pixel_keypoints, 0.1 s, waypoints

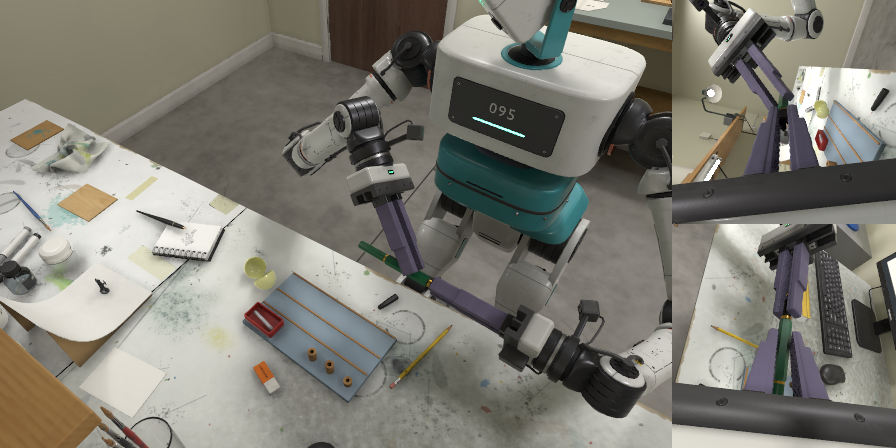R 122 66 759, 34 94 -6, -57 15 -81, 16. L 162 102 737, -77 -43 47, 29 42 86, 11. Base. Camera 790, -4 -69 -72

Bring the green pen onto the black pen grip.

R548457502577558492571562509 L673656501601600492602589508 B500500500
